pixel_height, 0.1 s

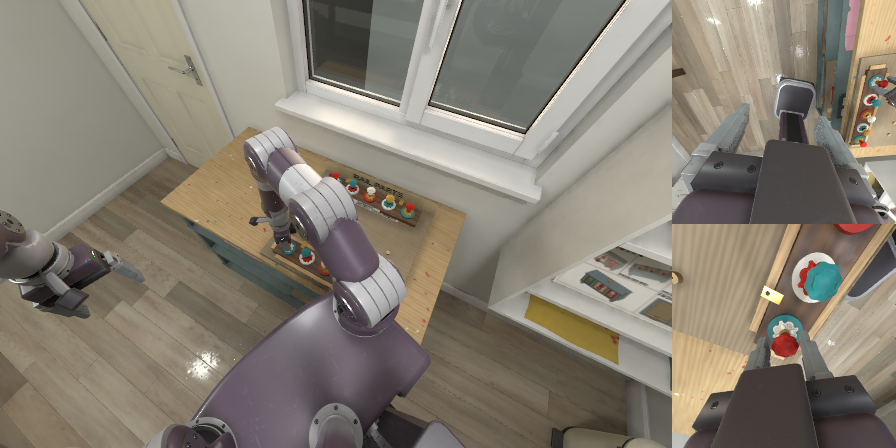R -181 823 448, 0 100 0, 12 0 -99, 44. L -451 499 157, 0 100 0, 73 0 68, 94. Base. Head -43 57. Camera 912, 0 84 54, 100 0 0

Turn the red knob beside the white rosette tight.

R286241088500443500500 L109291412 B500500500
